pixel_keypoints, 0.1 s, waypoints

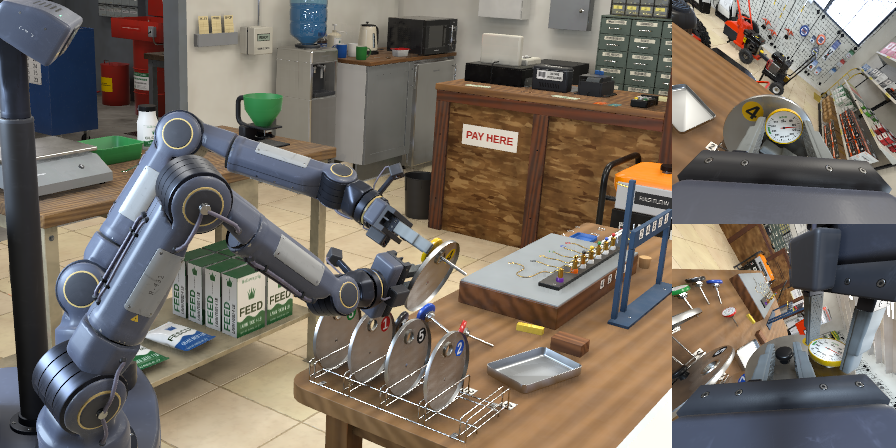R 148 97 1594, 69 -9 72, 34 -84 -43, 25. L 167 45 1571, 74 52 -43, -35 -24 -90, 52. Camera 793, 3 -96 -29

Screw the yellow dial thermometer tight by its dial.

R537591500578584497582570503 L541484501580549508603524493
